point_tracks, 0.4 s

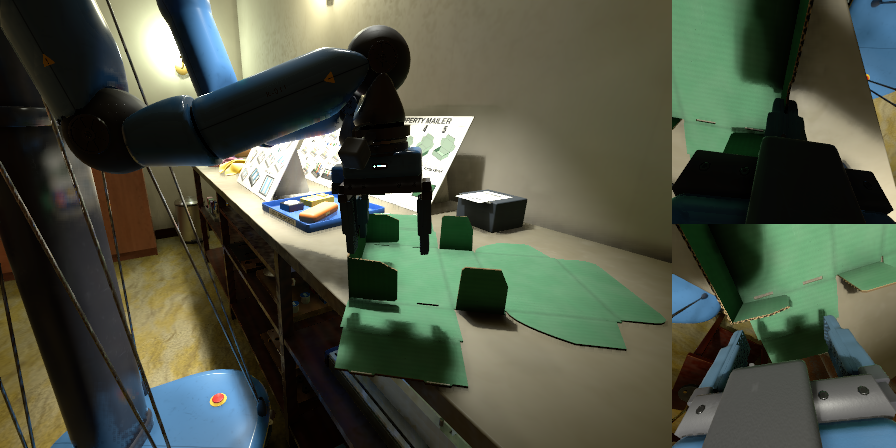R 70 25 449, 10 95 30, 96 -1 -28, 86. L 45 11 626, 3 95 30, -98 -3 19, 2. Base. Camera 272, 0 -95 -32
0: (381.3, 152.1, 0.413)
1: (348.3, 241.3, 0.464)
2: (426.9, 241.7, 0.434)
10: (358.4, 165.3, 0.590)
11: (353.1, 228.6, 0.629)
12: (364.8, 229.0, 0.624)
base: (0.000, 0.000, 0.000)

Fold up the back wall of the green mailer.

0: (461.4, 158.4, 0.409)
1: (413.3, 246.0, 0.458)
2: (496.2, 250.1, 0.435)
10: (358.9, 166.9, 0.590)
11: (353.8, 230.1, 0.629)
12: (364.2, 230.5, 0.625)
